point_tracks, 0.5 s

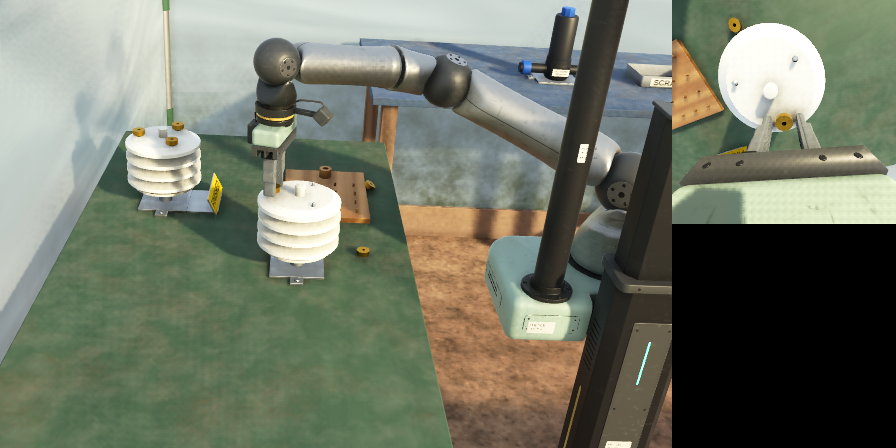R -111 -70 1409, -6 88 47, -24 45 -86, 34. Base. Camera 774, 6 -88 -47
0: (274.2, 119.8, 1.352)
1: (277.0, 177.5, 1.432)
2: (267.8, 189.7, 1.386)
base: (0.000, 0.000, 0.000)

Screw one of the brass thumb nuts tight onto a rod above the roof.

0: (274.5, 119.9, 1.352)
1: (277.6, 182.6, 1.414)
2: (267.6, 184.6, 1.404)
